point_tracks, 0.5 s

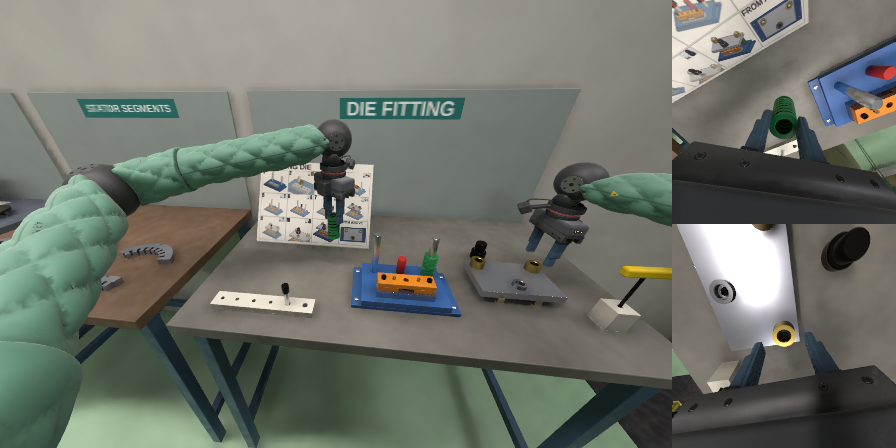R 564 84 620, 0 87 49, 5 -49 87, 55. L -6 -20 636, 0 87 49, 69 36 -63, 35. Base. Camera 472, 0 -87 -49
0: (560.2, 214.8, 0.561)
1: (549.5, 262.1, 0.587)
2: (529.3, 245.6, 0.653)
10: (332.6, 174.7, 0.577)
11: (339.6, 219.3, 0.618)
12: (326.5, 212.8, 0.653)
base: (0.000, 0.000, 0.000)

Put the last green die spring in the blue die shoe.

0: (560.2, 214.8, 0.562)
1: (549.6, 262.0, 0.587)
2: (529.3, 245.5, 0.653)
10: (374.6, 152.3, 0.504)
11: (373.8, 202.5, 0.557)
12: (367.5, 200.1, 0.569)
